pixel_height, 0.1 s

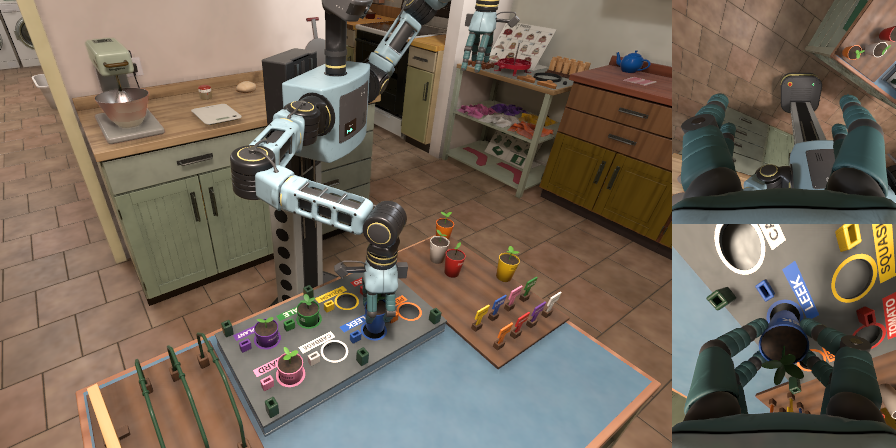R 92 647 623, 0 100 0, -6 0 100, 31, tips 19 -24 131, 19 24 131, -19 23 131, -19 -23 131. L 409 288 1257, 0 100 0, -46 0 -89, 112, tips 19 66 131, 19 -66 131, -19 -66 131, -19 66 131. Base. Camera 753, 0 57 82, 100 -1 0

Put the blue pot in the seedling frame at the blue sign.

R375311097500500500485t500506499i500492498m500491498r500508498 L475061464500500500500 B500500500
